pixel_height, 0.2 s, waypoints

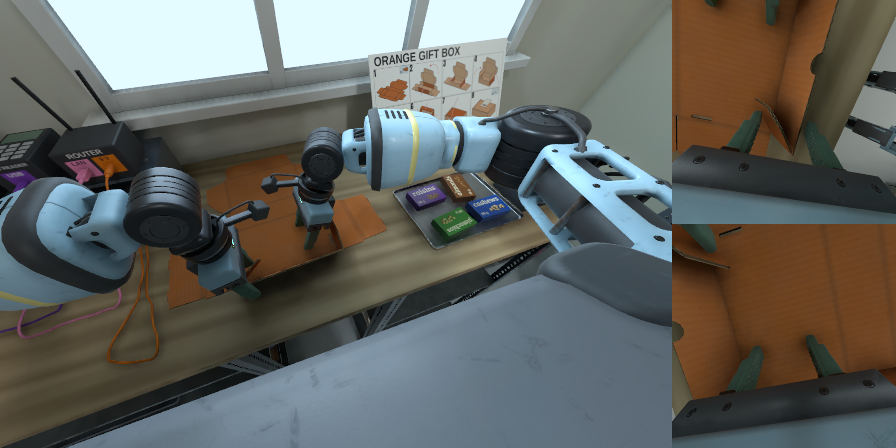R -75 432 300, -26 96 -11, -37 0 93, 60. L -165 401 177, 15 99 2, 39 -4 -92, 60. Base. Head -18 53. Camera 449, 0 80 60, 100 0 0

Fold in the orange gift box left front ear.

R303234009499500500501 L248275047499501500468 B500500500 E505499
